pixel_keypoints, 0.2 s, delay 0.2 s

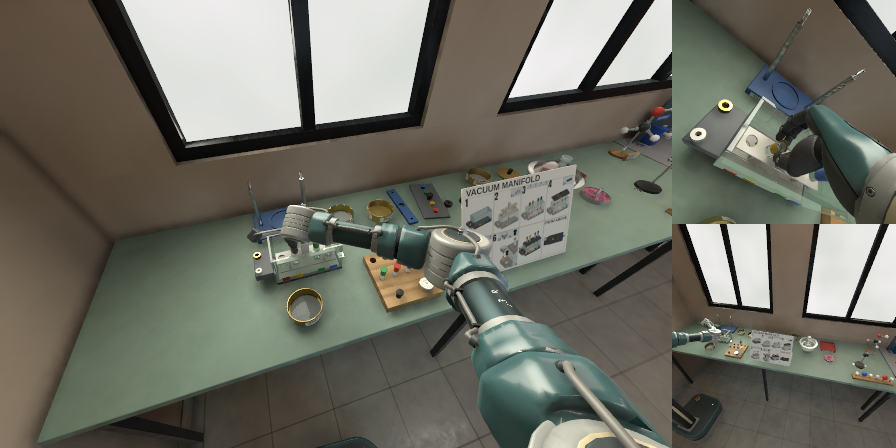R -129 68 763, -1 70 72, -30 -69 66, 17, tips 14 31 124, 23 63 125, 6 63 125, -10 43 56, -22 42 51. Base. Head -12 46. Camera 703, 0 -69 -72

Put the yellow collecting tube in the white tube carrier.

R452490499458541495456523503t501495500i500504500m500505500r500499506l500499506
